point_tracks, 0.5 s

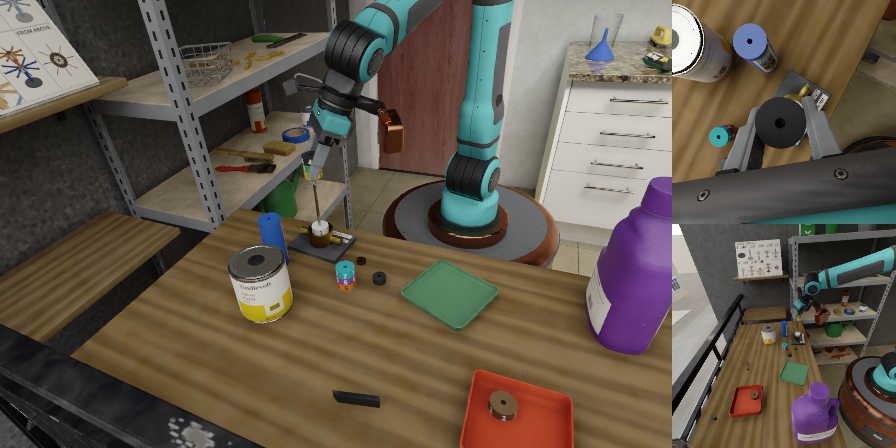R -47 -110 787, -36 82 45, -22 -54 81, 34. Camera 542, -9 -82 -57
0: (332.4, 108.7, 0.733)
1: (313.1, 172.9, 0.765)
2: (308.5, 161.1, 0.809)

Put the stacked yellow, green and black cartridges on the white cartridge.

0: (333.3, 115.6, 0.741)
1: (313.7, 177.7, 0.777)
2: (309.9, 167.9, 0.813)
